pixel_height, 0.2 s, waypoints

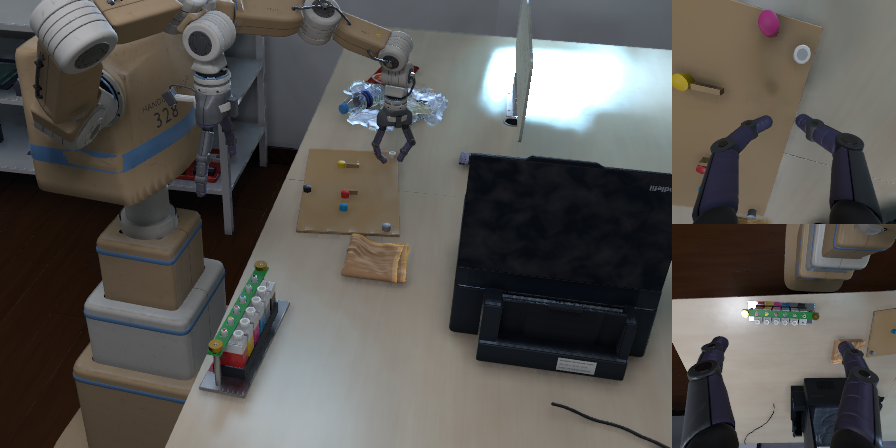R -190 708 1260, 0 100 0, 24 0 97, 126, tips 0 -74 146, 0 74 147. L 169 1045 1931, 0 100 -1, 98 0 22, 27, tips 0 22 146, 0 -21 147. Base. Camera 1094, 1 55 84, 100 -2 0

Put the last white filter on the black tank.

R217167386500500500500t500500500i500500500 L391156049501500501499t500500501i500500500 B492541500
